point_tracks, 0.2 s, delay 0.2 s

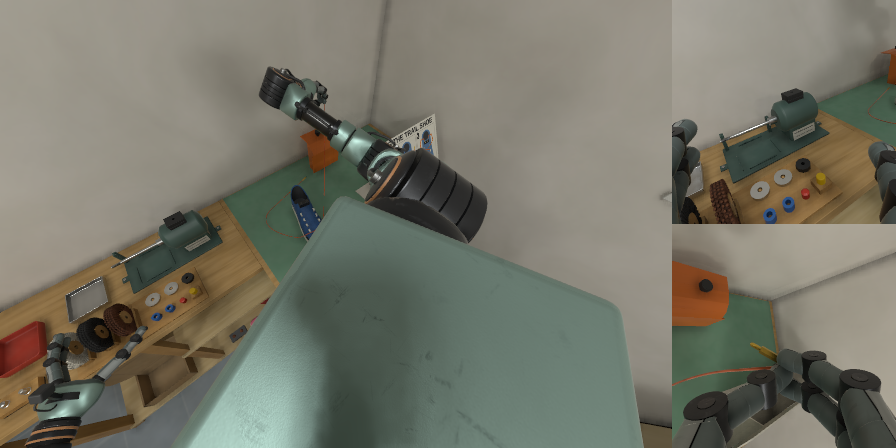R -51 -411 742, 40 -36 85, 52 -68 -53, 0, tips 0 -2 143, 12 3 145, -12 2 145. L -537 260 514, -20 -71 68, 97 -2 26, 126, tips 0 75 145, 12 -74 147, -12 -74 147. Base. Head -62 57. Camera 1649, 0 -54 -84
0: (300.4, 94.2, 0.641)
1: (318.0, 101.8, 0.748)
2: (320.9, 95.9, 0.737)
3: (0.000, -0.002, 0.143)
4: (0.012, 0.003, 0.145)
5: (-0.012, 0.002, 0.145)
10: (68.8, 401.7, 0.432)
11: (138.8, 331.8, 0.533)
12: (60.1, 341.3, 0.495)
13: (0.000, 0.075, 0.145)
14: (0.012, -0.074, 0.147)
15: (-0.012, -0.074, 0.147)
base: (0.000, 0.000, 0.000)
head: (-1.089, 0.998)

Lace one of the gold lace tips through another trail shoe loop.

0: (313.9, 142.7, 0.705)
1: (332.7, 141.4, 0.803)
2: (334.3, 135.9, 0.792)
3: (0.000, 0.013, 0.134)
4: (0.012, -0.010, 0.139)
5: (-0.012, -0.010, 0.139)
10: (68.9, 401.9, 0.432)
11: (138.9, 331.9, 0.533)
12: (60.1, 341.4, 0.495)
head: (-1.087, 0.999)
